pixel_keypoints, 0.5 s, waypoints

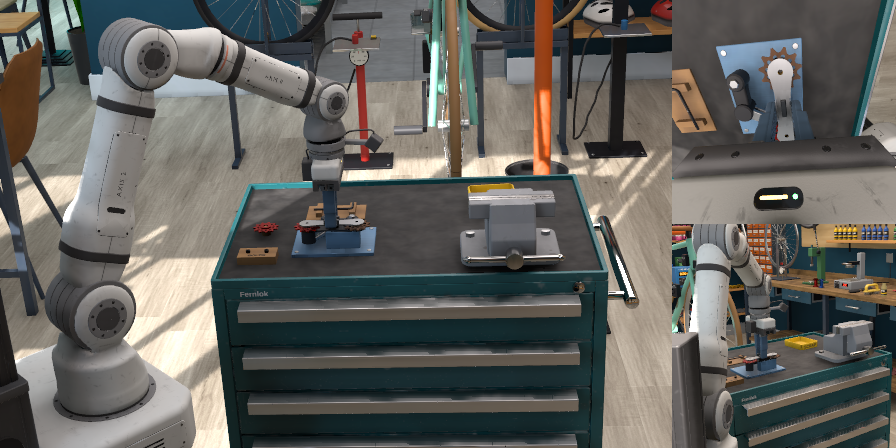R -8 -12 2024, 6 92 40, -8 40 -91, 18. Base. Camera 856, -6 -92 -40

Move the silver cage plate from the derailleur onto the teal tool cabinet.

R500376496504467492504472500 B500500500
